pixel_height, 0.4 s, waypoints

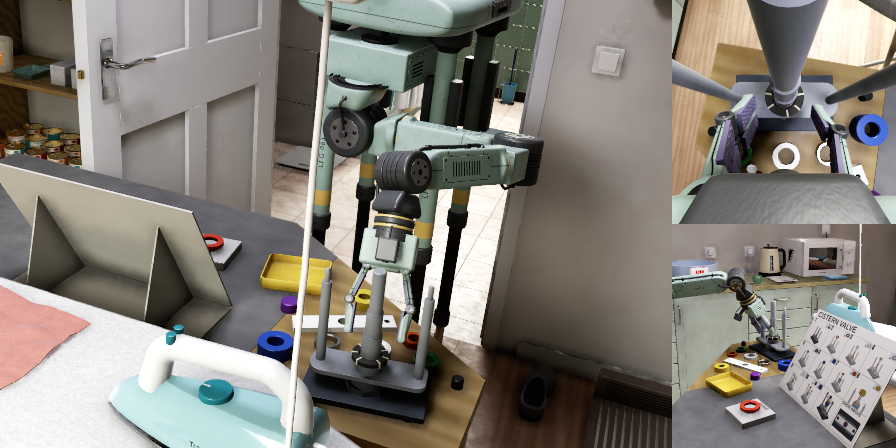R 115 660 1028, -11 85 -51, -98 0 21, 70. Camera 760, 3 43 90, 100 -8 0

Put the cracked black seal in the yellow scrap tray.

R370347079500500500500
